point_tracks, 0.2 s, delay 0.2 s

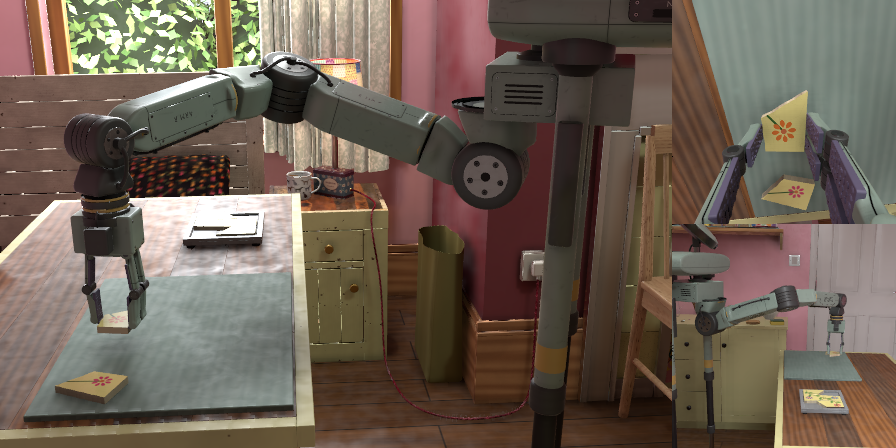R -313 123 1127, 1 95 30, 100 2 -9, 46. Base. Camera 1279, -1 -95 -30
0: (107.4, 229.3, 1.091)
1: (92.8, 308.8, 1.130)
2: (138.1, 310.1, 1.124)
base: (0.000, 0.000, 0.000)

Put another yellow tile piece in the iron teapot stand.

0: (133.6, 204.7, 1.169)
1: (120.3, 282.0, 1.200)
2: (161.0, 279.3, 1.208)
